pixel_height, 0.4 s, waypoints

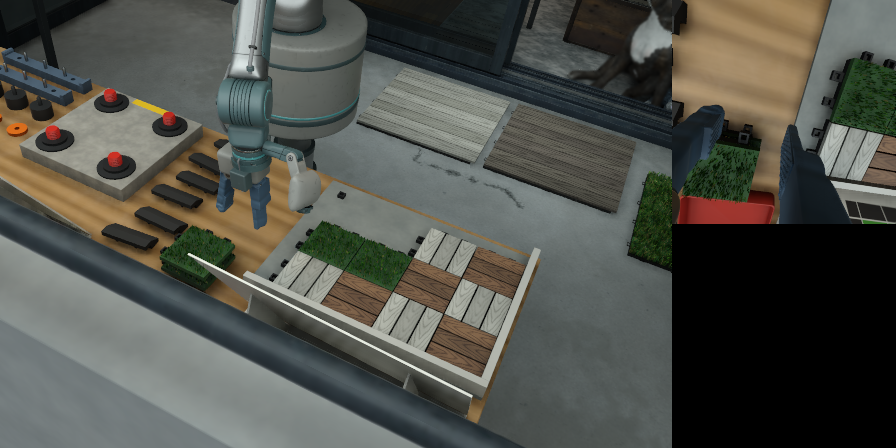R -77 829 882, 8 100 -3, 87 -9 -49, 66. Base. Camera 919, 6 68 73, 100 -8 0

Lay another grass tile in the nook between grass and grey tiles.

R232221084500500501500 B500500500
